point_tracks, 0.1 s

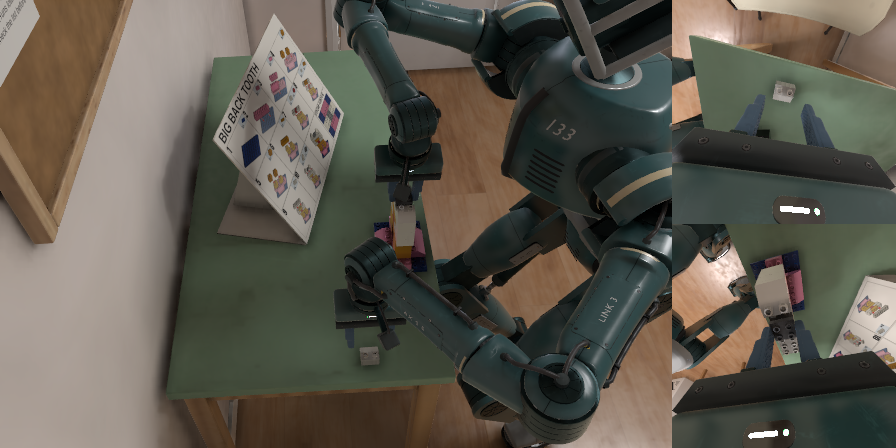R 123 -56 1119, 3 50 87, -100 4 0, 31. L 56 193 1036, 3 66 75, -100 7 -2, 51. Base. Camera 1694, -3 -65 -76
0: (407.8, 153.3, 1.015)
1: (416.6, 191.8, 1.119)
2: (388.8, 193.1, 1.119)
10: (369.0, 297.3, 0.946)
11: (347.1, 338.9, 1.036)
12: (389.3, 336.0, 1.037)
base: (0.000, 0.000, 0.000)

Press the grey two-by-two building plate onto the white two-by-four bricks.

0: (407.6, 153.0, 1.016)
1: (413.4, 191.7, 1.120)
2: (391.7, 192.6, 1.120)
10: (369.1, 297.3, 0.946)
11: (347.2, 338.9, 1.036)
12: (389.3, 336.0, 1.037)
